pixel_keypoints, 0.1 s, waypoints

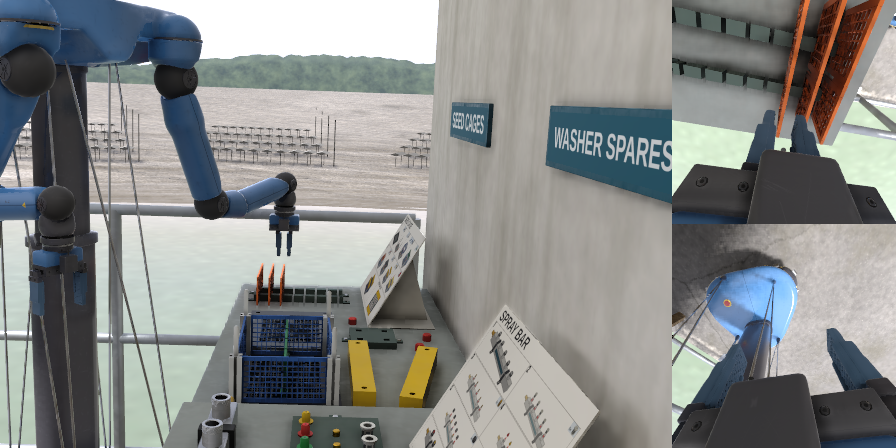R -605 175 1572, -4 98 17, -55 12 -83, 94. L -169 91 2332, -3 98 17, -100 -3 -3, 22. Base. Camera 1459, 4 -98 -17

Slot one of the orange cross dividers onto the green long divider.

R223538500 L448488499 B500500500
